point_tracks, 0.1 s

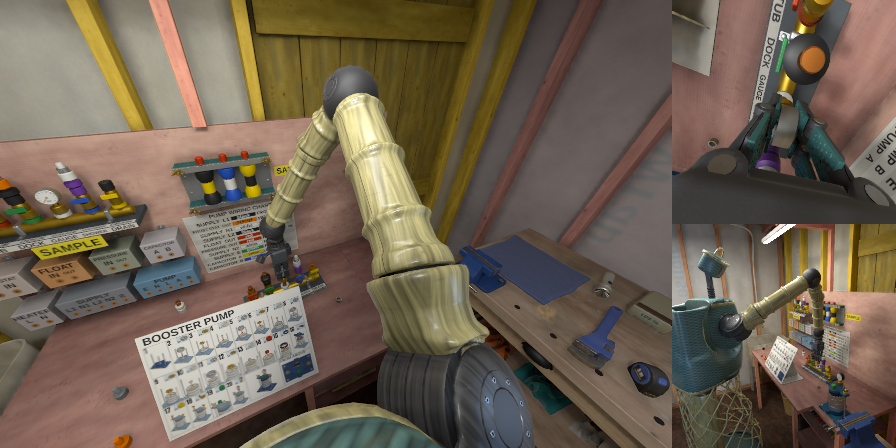R -219 199 910, 1 82 58, -48 -50 72, 19. Base. Head -49 35. Camera 822, 0 -81 -58
0: (276.4, 249.9, 0.841)
1: (282.7, 275.1, 0.896)
2: (279.7, 268.8, 0.924)
base: (0.000, 0.000, 0.000)
head: (-0.859, 0.618)

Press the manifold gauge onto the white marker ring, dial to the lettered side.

0: (276.2, 249.9, 0.840)
1: (281.9, 273.6, 0.902)
2: (280.3, 270.3, 0.916)
head: (-0.858, 0.619)
